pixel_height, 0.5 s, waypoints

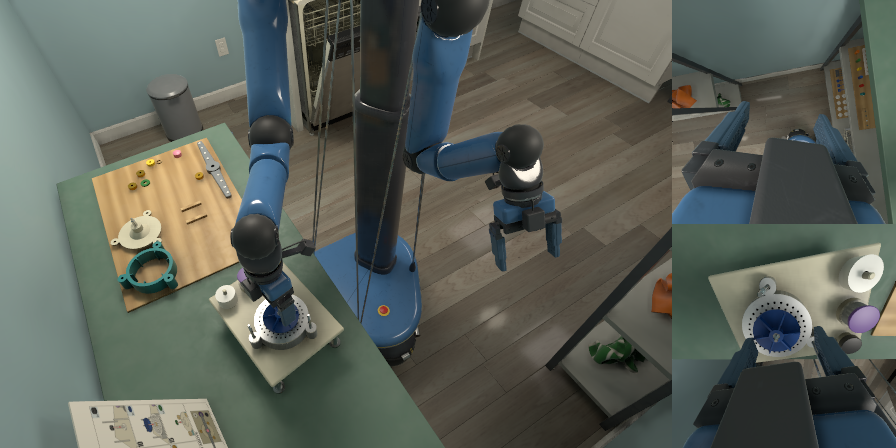R -155 773 424, 0 100 -1, -65 0 76, 82. L 345 693 473, 21 88 -42, -97 15 -19, 94. Base. Camera 930, -3 78 63, 100 4 0

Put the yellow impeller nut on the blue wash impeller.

R242260186483485503490 L526255237 B500500500
